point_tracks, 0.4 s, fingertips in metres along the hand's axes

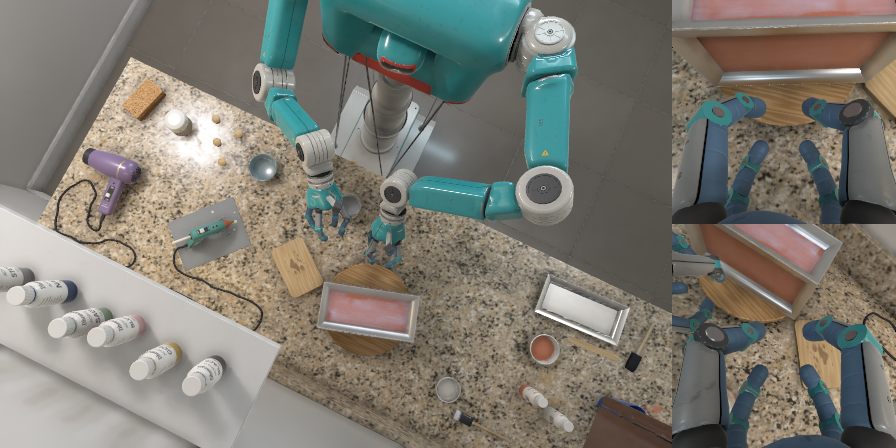R -16 14 1001, 14 84 53, -92 -9 38, 46, tips 0 -30 123, 30 0 123, 0 29 123, -30 0 123. L 115 82 1051, -12 76 64, -79 31 -53, 45, tips 0 29 123, 29 0 123, 0 -29 123, -29 0 123. Camera 1173, 0 -11 -99
0: (320.9, 185.1, 0.937)
1: (341.0, 230.1, 0.989)
2: (316.3, 227.4, 1.014)
3 thumb: (0.000, -0.030, 0.123)
4 index: (0.030, 0.000, 0.123)
5 middle: (0.000, 0.029, 0.123)
6 ring: (-0.030, 0.000, 0.123)
10: (390.0, 219.1, 0.975)
11: (370.7, 259.7, 1.034)
12: (389.3, 250.7, 1.068)
13 thumb: (0.000, 0.029, 0.123)
14 index: (0.029, 0.000, 0.123)
15 middle: (0.000, -0.029, 0.123)
16 ring: (-0.029, 0.000, 0.123)

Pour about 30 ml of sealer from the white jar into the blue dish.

0: (318.1, 162.7, 0.935)
1: (342.4, 203.3, 1.001)
2: (316.2, 206.1, 1.014)
3 thumb: (0.000, -0.030, 0.124)
10: (385.3, 221.3, 1.038)
11: (367.5, 259.6, 1.097)
12: (385.2, 251.1, 1.131)
14 index: (0.028, 0.000, 0.123)
15 middle: (0.000, -0.030, 0.123)
